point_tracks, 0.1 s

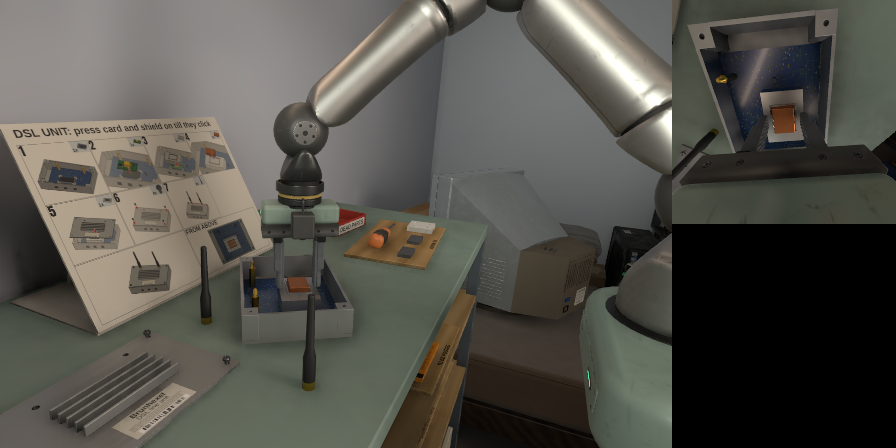R -58 84 694, -4 96 28, 98 -2 21, 45. Base. Camera 322, 4 -96 -28
0: (298.7, 201.4, 0.661)
1: (275.9, 278.3, 0.687)
2: (318.0, 276.5, 0.701)
base: (0.000, 0.000, 0.000)

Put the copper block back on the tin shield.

0: (298.7, 201.4, 0.661)
1: (273.4, 278.4, 0.686)
2: (320.3, 276.4, 0.701)
